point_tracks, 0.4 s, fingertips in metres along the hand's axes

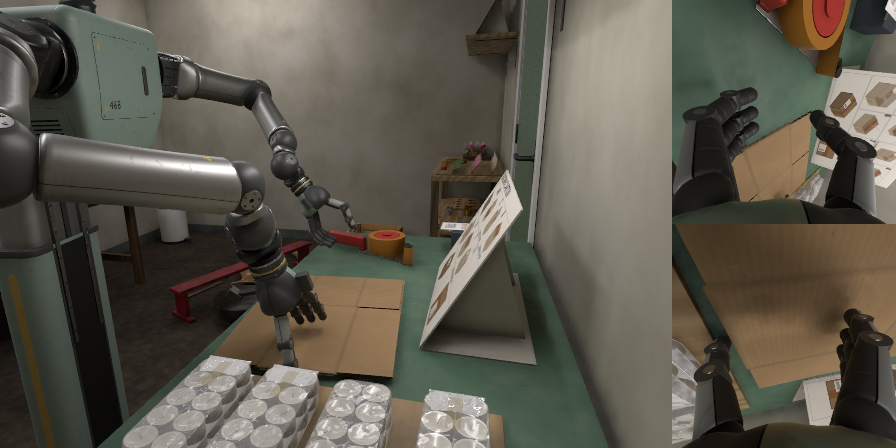R -59 205 769, 31 87 38, 13 -44 89, 126, tips 0 -74 145, 23 74 147, 0 74 147, -23 74 147. L 11 22 1201, 64 77 5, 71 -57 -42, 60, tips 0 40 145, 23 -38 147, 0 -38 147, -23 -38 147. Base. Camera 427, -3 -96 -26
0: (276.1, 284.1, 0.723)
1: (291.9, 371.1, 0.705)
2: (308.9, 314.1, 0.834)
3 thumb: (0.000, -0.074, 0.145)
4 index: (0.023, 0.074, 0.147)
5 middle: (0.000, 0.074, 0.147)
6 ring: (-0.023, 0.074, 0.147)
10: (310.7, 197.2, 1.195)
11: (349.7, 222.6, 1.184)
12: (328.7, 239.2, 1.218)
13 thumb: (0.000, 0.040, 0.145)
14 index: (0.023, -0.038, 0.147)
15 middle: (0.000, -0.038, 0.147)
16 ring: (-0.023, -0.038, 0.147)
base: (0.000, 0.000, 0.000)

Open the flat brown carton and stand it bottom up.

0: (278.8, 281.9, 0.736)
1: (294.4, 367.3, 0.717)
2: (310.8, 311.6, 0.847)
3 thumb: (0.000, -0.076, 0.144)
10: (310.7, 197.1, 1.195)
11: (349.6, 222.7, 1.184)
12: (328.8, 239.1, 1.218)
14 index: (0.023, -0.038, 0.146)
15 middle: (0.000, -0.038, 0.146)
16 ring: (-0.023, -0.038, 0.146)
